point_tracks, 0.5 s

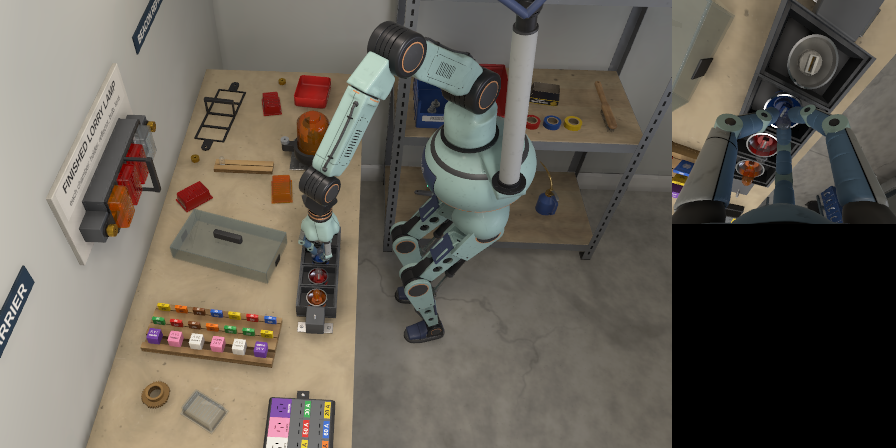R -40 71 1611, -1 64 77, 100 8 -5, 12, tips 0 -15 146, 12 6 146, -12 7 146. Base. Camera 1323, 0 -65 -76
0: (319.2, 220.8, 1.518)
1: (313.5, 249.5, 1.612)
2: (325.7, 250.6, 1.610)
3: (0.000, -0.015, 0.146)
4: (0.012, 0.006, 0.146)
5: (-0.012, 0.007, 0.146)
base: (0.000, 0.000, 0.000)

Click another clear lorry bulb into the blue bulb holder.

0: (319.1, 220.2, 1.517)
1: (311.6, 248.8, 1.611)
2: (327.4, 250.1, 1.609)
3: (0.000, -0.020, 0.146)
4: (0.015, 0.008, 0.146)
5: (-0.016, 0.009, 0.146)
